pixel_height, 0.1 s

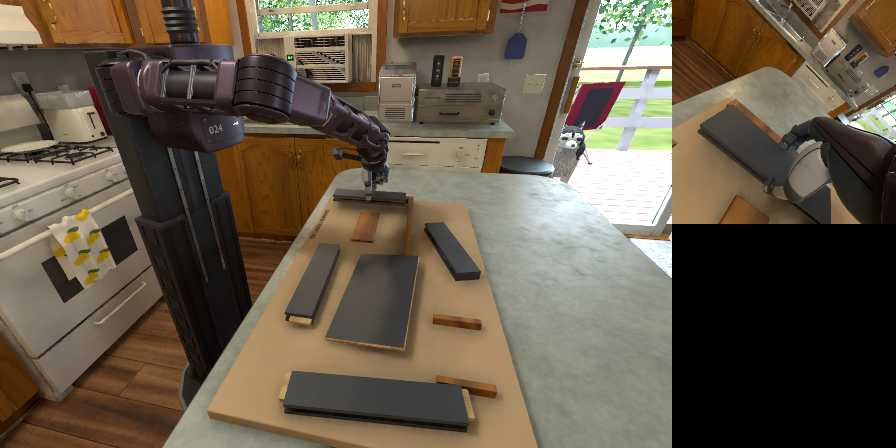R 80 341 787, 0 100 -1, 23 1 97, 39, tips 13 14 105, 20 65 105, 6 66 105, -8 36 47, -18 35 43. Base. Camera 400, -2 48 88, 100 3 0

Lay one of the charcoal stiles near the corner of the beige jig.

R369198044500500500485t503534488i498481496m499482494r500499500l500500500 B500500500
